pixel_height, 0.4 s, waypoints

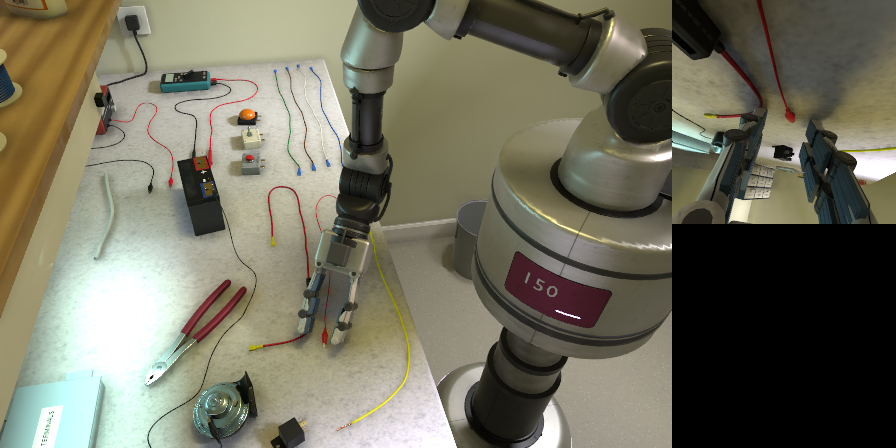R -20 718 528, -27 67 -69, 93 0 -36, 45. Camera 751, 0 68 74, 100 0 0

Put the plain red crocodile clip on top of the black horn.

R324327030500499500455
